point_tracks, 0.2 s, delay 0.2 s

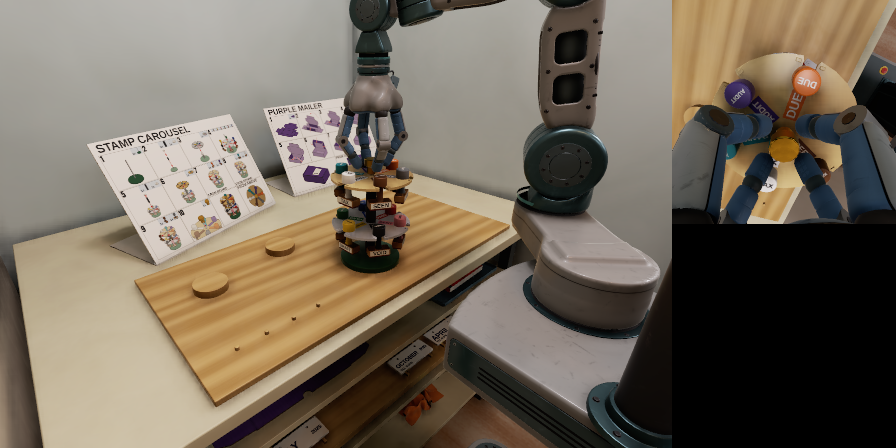R 72 -130 757, 2 90 44, 26 42 -87, 39, tips 0 -29 158, 28 0 158, 0 29 158, -29 0 158. Base. Camera 452, -2 -90 -43
0: (371.9, 95.4, 0.704)
1: (365.9, 154.3, 0.782)
2: (375.8, 162.1, 0.731)
3: (0.000, -0.029, 0.158)
4: (0.028, 0.000, 0.158)
5: (0.000, 0.029, 0.158)
6: (-0.029, 0.000, 0.158)
base: (0.000, 0.000, 0.000)

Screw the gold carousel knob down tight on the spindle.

0: (371.8, 95.4, 0.704)
1: (367.0, 155.2, 0.776)
2: (374.6, 161.2, 0.737)
3: (0.000, -0.022, 0.158)
4: (0.022, 0.000, 0.158)
5: (0.000, 0.022, 0.158)
6: (-0.023, 0.000, 0.158)
